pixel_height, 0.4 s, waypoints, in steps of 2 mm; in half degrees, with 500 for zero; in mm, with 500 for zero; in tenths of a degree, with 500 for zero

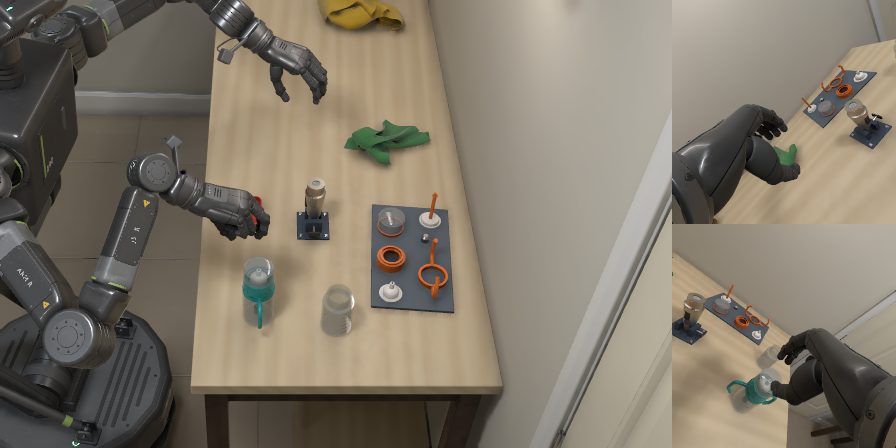R -79 1289 1189, 30 95 0, 95 -30 0, 35, tips 15 22 124, 24 72 126, 6 72 125, -10 40 66, -22 39 60. L 14 1274 1570, 29 96 -3, -91 29 30, 56, tips 15 -11 124, 21 -82 126, 4 -82 125, -12 -83 121, -27 -84 109. Base. Camera 2356, 5 73 69, 100 -7 0

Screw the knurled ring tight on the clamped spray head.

done
